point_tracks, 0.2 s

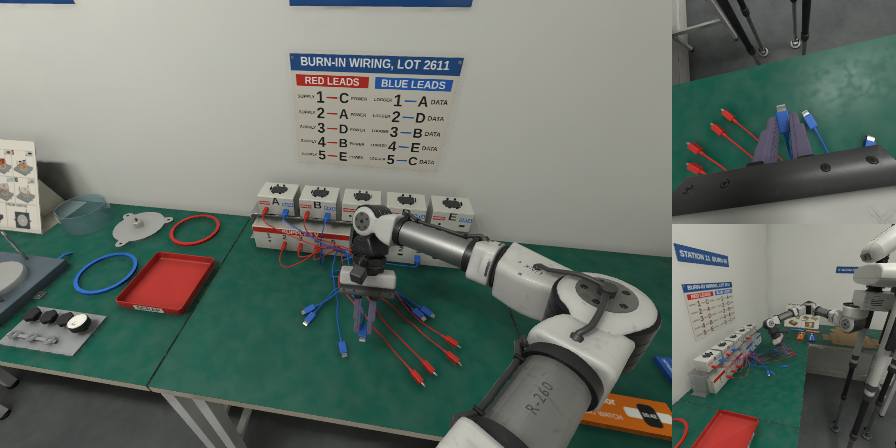R 58 215 628, -8 99 11, -99 -9 10, 16. Base. Head 7 39. Camera 657, 0 -78 -62
0: (367.3, 269.7, 0.615)
1: (370.9, 326.3, 0.626)
2: (353.9, 324.3, 0.630)
base: (0.000, 0.000, 0.000)
head: (0.126, 0.675)

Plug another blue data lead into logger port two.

0: (385.3, 260.5, 0.616)
1: (373.5, 315.2, 0.631)
2: (364.8, 311.4, 0.638)
